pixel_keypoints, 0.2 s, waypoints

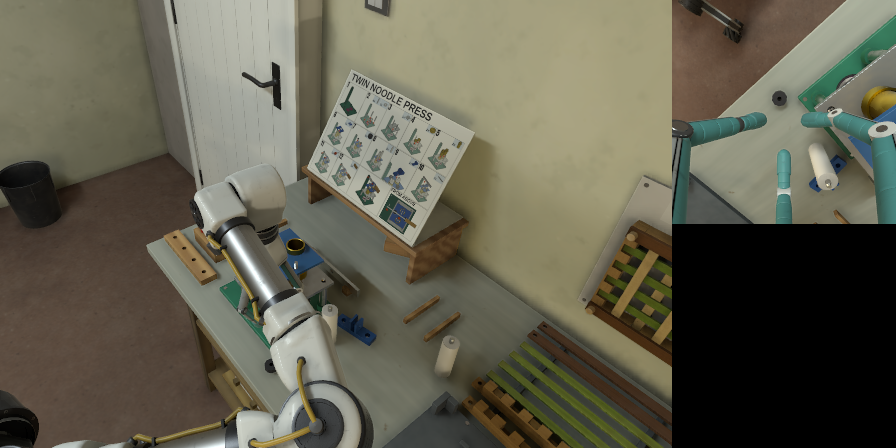R -133 172 958, -3 76 65, 52 -54 66, 41, tips 0 -27 199, 23 14 199, -24 14 200. Base. Camera 929, 4 -77 -64

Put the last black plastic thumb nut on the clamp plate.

R430608538424684533442649537t500500500i500500500m500500500 B500500500
